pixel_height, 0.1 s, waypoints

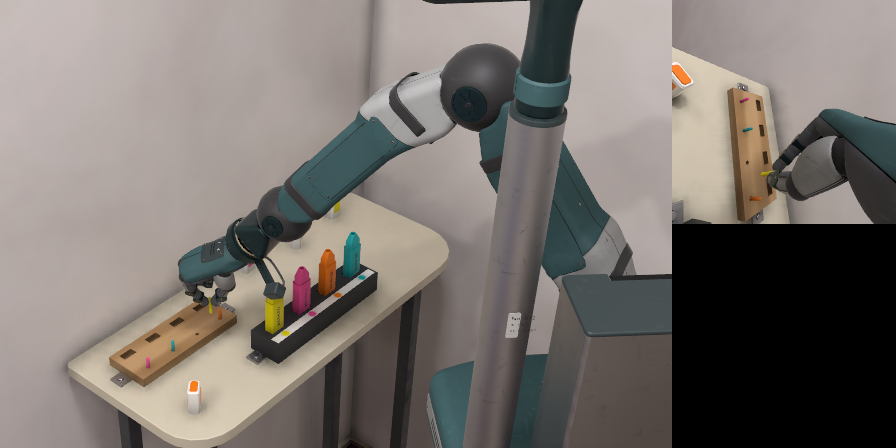R -155 997 1269, 0 93 36, -100 -1 3, 0, tips 15 38 124, 16 54 125, 6 44 69. Base. Camera 1083, 2 56 83, 100 -3 0

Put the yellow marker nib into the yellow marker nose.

R258266148501509504501t500503499i501497499m500500500 B500500500
